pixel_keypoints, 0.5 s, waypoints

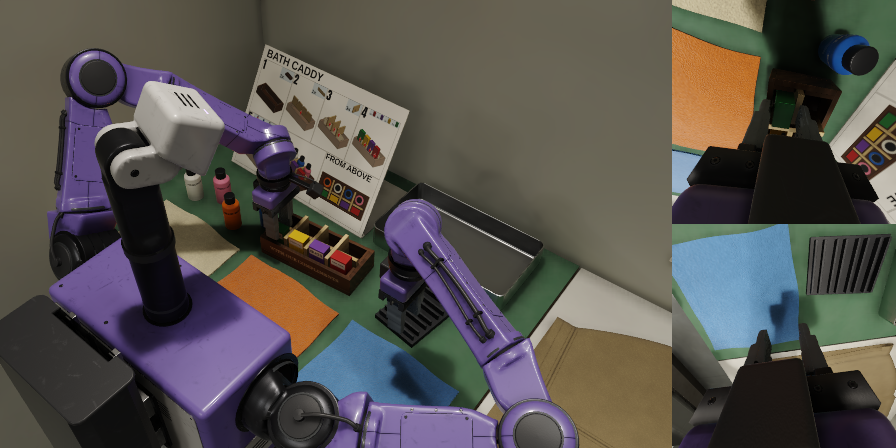R 116 155 1123, 1 71 70, 62 -55 55, 39. L -120 5 1392, 0 71 70, 54 -59 60, 36. Base. Camera 1062, 0 -71 -70

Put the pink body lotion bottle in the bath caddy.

R572564500 L438421484 B500500500
